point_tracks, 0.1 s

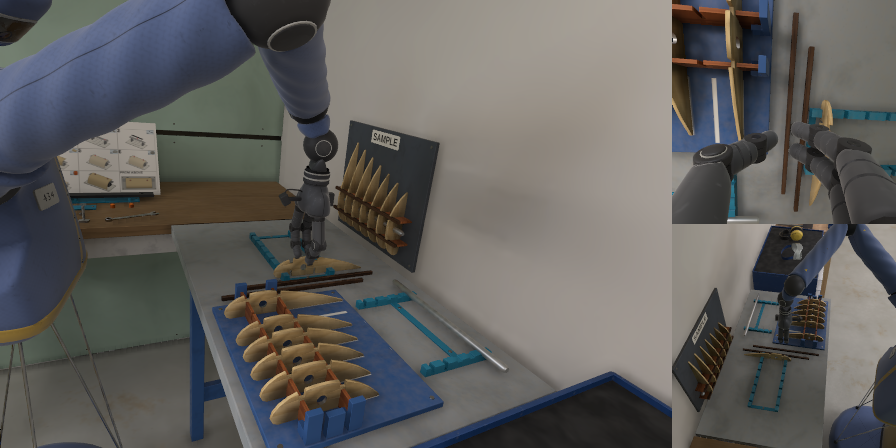R -71 71 988, -14 93 35, -45 -38 81, 15, tips 0 -19 176, 15 18 178, -15 18 178. Base. Camera 497, 11 -94 -32
0: (311.9, 205.5, 0.946)
1: (308.7, 255.3, 0.973)
2: (303.1, 249.0, 1.002)
3: (0.000, -0.019, 0.176)
4: (0.015, 0.018, 0.178)
5: (-0.015, 0.018, 0.178)
base: (0.000, 0.000, 0.000)

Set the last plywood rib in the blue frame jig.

0: (310.8, 199.8, 0.993)
1: (307.9, 247.3, 1.021)
2: (302.5, 241.4, 1.050)
3: (0.000, -0.020, 0.176)
